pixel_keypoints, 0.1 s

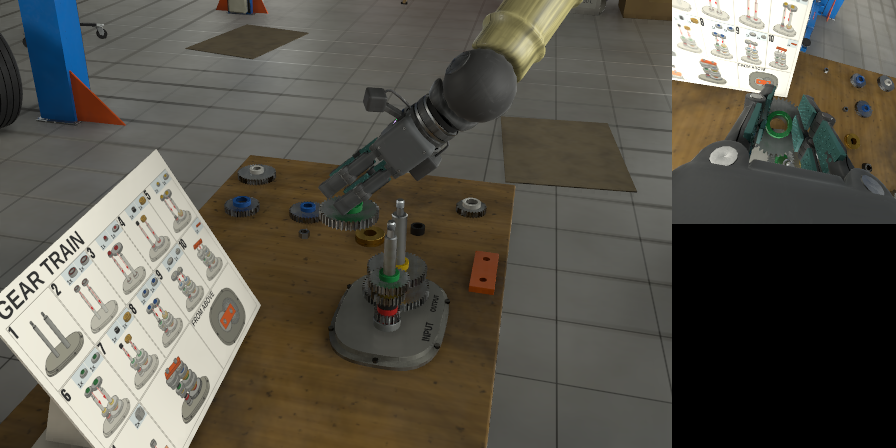R 13 -50 991, -69 50 53, 32 -44 84, 33. Base. Camera 688, 1 -88 -48

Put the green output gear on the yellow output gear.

R599342532530424533538407524 B500500500
